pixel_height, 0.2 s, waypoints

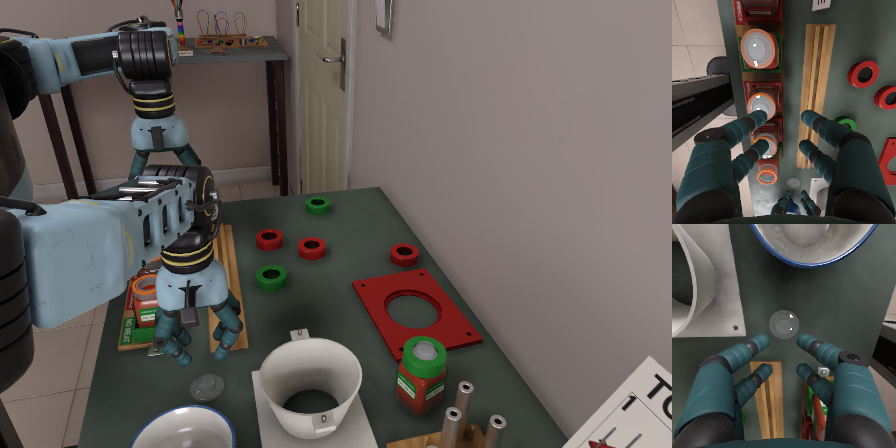R -169 470 481, 0 100 0, -97 0 -24, 27, tips 19 -22 131, 19 21 131, -19 22 131, -19 -22 131. L -273 377 743, 1 100 -1, 97 0 25, 34, tips 19 25 131, 19 -25 131, -19 -25 131, -19 25 131. Base. Camera 538, 1 51 86, 100 -2 0

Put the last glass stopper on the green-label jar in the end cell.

R201346062501500500502t500499500i500502500m500501500r500498500 L195142192501500501501t500500500m500500500r500500500 B500500500
